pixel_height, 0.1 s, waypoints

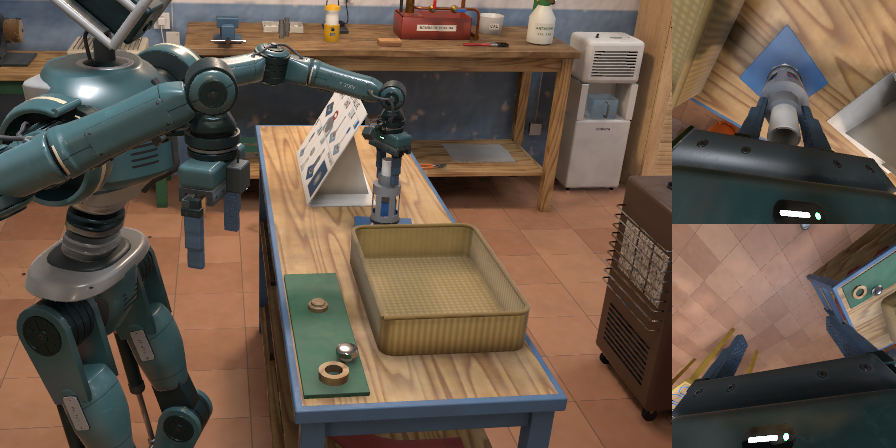R -142 482 1001, 0 100 0, 27 0 96, 110. L 157 743 1937, 0 100 0, -57 0 82, 45. Base. Camera 899, 2 41 91, 100 -4 0

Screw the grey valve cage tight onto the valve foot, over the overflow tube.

R214238418 L386178152500504500490 B499500500
